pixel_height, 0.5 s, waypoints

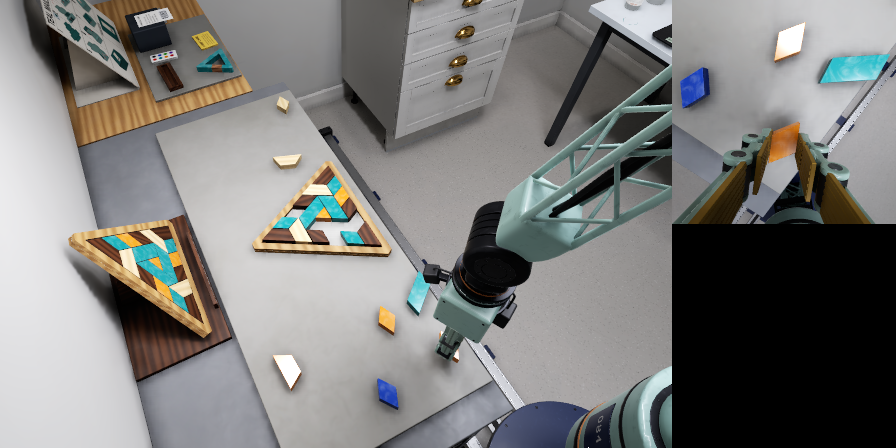R 209 847 328, 0 100 0, 58 0 81, 32. Base. Camera 926, -1 81 58, 100 1 0

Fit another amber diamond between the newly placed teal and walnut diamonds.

R385269103500469500490
